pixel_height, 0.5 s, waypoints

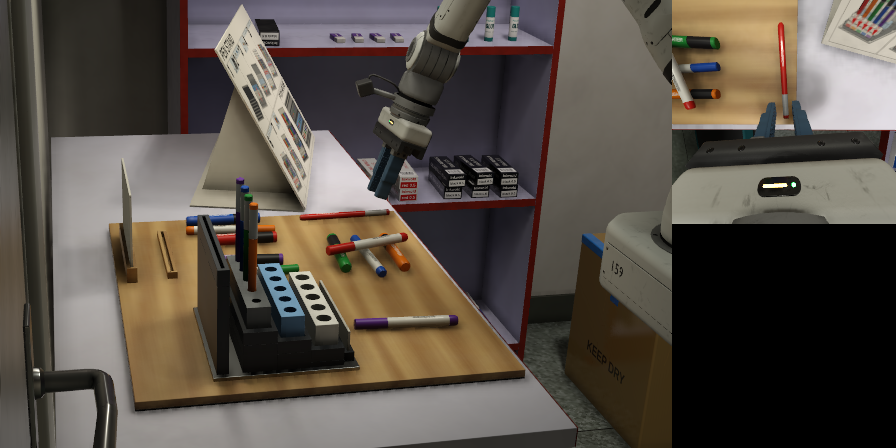R 95 570 1665, -33 94 -10, -31 0 95, 23. Base. Camera 630, 2 36 93, 100 -4 0

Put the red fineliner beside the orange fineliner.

R377202033500502500500 B500500500
